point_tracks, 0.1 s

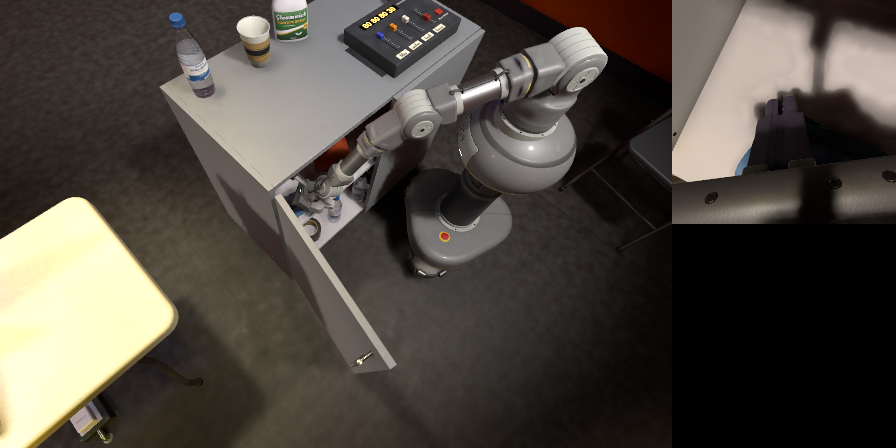R -174 -83 1187, -68 16 71, 24 -87 42, 2. Camera 1536, 5 -42 -90
0: (307.6, 192.4, 1.102)
1: (285.9, 202.5, 1.183)
2: (287.8, 197.2, 1.192)

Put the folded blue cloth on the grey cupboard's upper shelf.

0: (307.1, 192.5, 1.103)
1: (285.1, 203.2, 1.182)
2: (287.0, 197.3, 1.192)
